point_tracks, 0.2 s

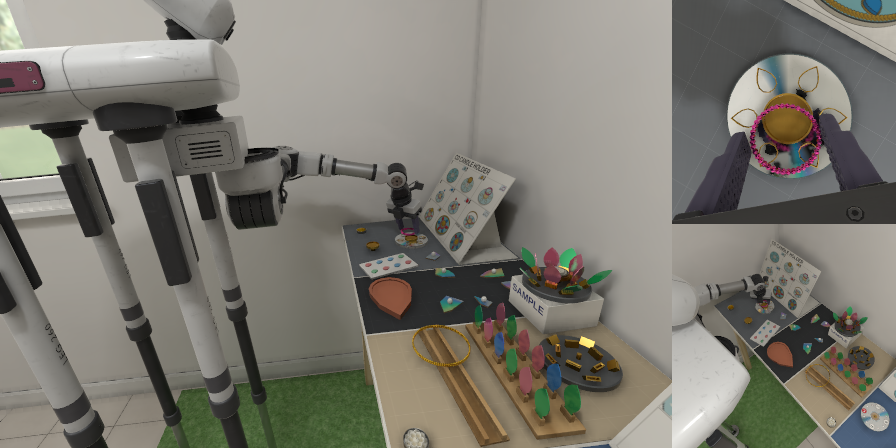R 262 14 1197, 30 76 57, 71 21 -67, 55. Base. Camera 546, -9 -92 -38
0: (401.4, 200.3, 1.129)
1: (399.0, 224.7, 1.222)
2: (416.9, 229.3, 1.172)
base: (0.000, 0.000, 0.000)

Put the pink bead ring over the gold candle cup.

0: (401.5, 200.5, 1.129)
1: (399.5, 225.0, 1.222)
2: (416.5, 229.4, 1.174)
